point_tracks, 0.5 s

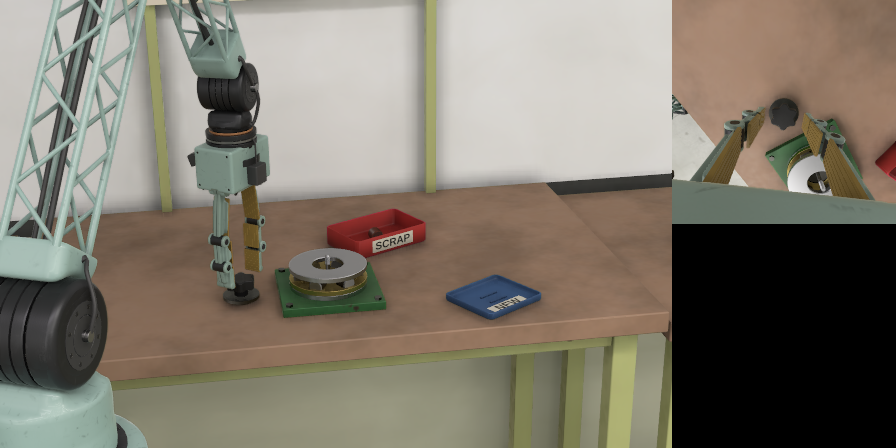R -177 78 2052, 3 93 36, 50 -32 80, 75. Base. Camera 871, -3 -93 -36
0: (234.7, 204.0, 2.009)
1: (223.5, 274.9, 2.014)
2: (253.2, 256.6, 2.090)
base: (0.000, 0.000, 0.000)

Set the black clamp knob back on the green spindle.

0: (235.0, 213.6, 2.014)
1: (223.9, 284.2, 2.020)
2: (253.5, 265.5, 2.096)
